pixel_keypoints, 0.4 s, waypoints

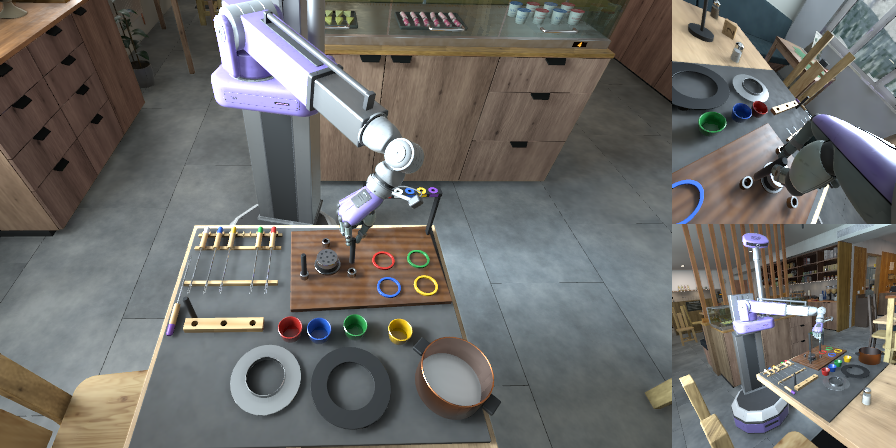R 44 37 895, -3 69 72, -91 28 -30, 0, tips 15 40 122, 16 63 122, 7 32 71, -8 28 65, -16 31 56. Base. Camera 841, 3 -69 -72

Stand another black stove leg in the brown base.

R523466502523519502516523501t501516493i502487497m500500500r500500498l501500501 B500500500
